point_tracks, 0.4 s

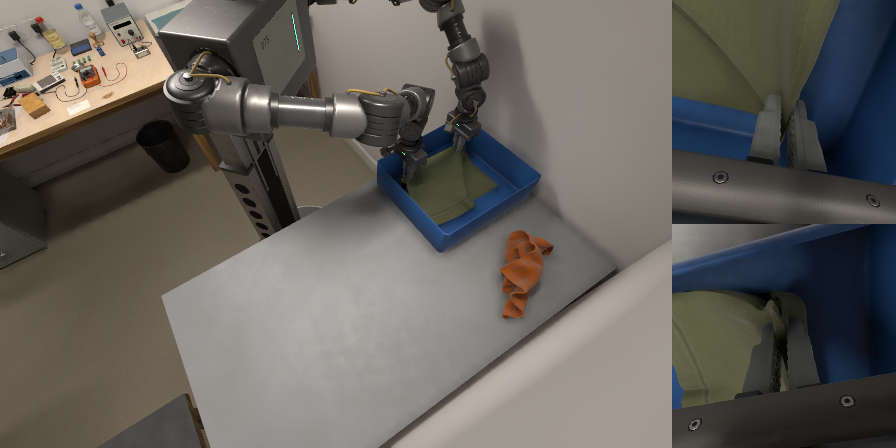R 244 -169 1137, 12 57 81, -50 -67 54, 8. L 427 -272 1182, 12 57 82, -50 -68 54, 8. Camera 996, -9 -53 -85
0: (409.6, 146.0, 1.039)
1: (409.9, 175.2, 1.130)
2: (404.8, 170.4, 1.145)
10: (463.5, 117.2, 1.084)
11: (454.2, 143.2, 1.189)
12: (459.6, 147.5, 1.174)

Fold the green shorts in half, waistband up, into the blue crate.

0: (404.3, 147.1, 1.072)
1: (404.1, 174.8, 1.165)
2: (399.3, 169.8, 1.179)
10: (457.0, 119.3, 1.116)
11: (447.7, 143.7, 1.223)
12: (452.7, 148.0, 1.209)
